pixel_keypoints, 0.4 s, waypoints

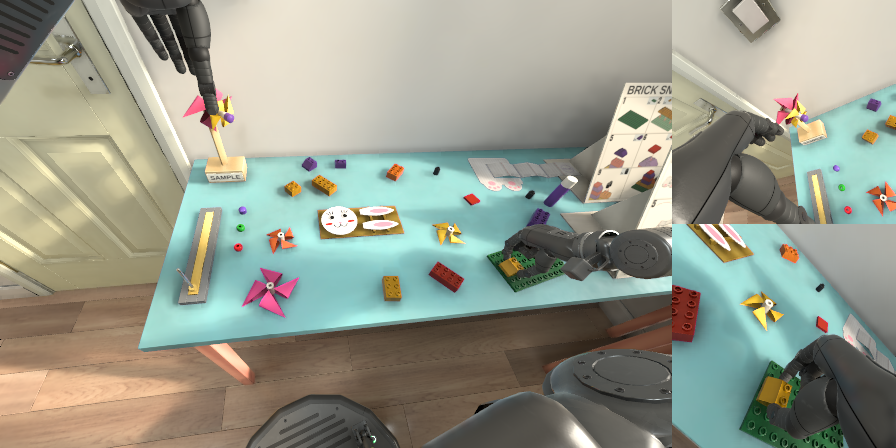R 388 87 590, -5 63 78, -32 -75 58, 14, tips 15 27 124, 15 68 125, 6 45 63, -10 42 57, -22 42 52. L -175 -189 365, -6 62 78, 38 74 -56, 96, tips 15 12 123, 21 -106 124, 4 -106 125, -13 -107 122, -28 -104 102. Base. Camera 1268, 6 -62 -78

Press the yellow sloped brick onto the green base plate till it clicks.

R713510505680565512674555497t501516496i502484496m500500500r500500500l501499501 L331121498 B500500500
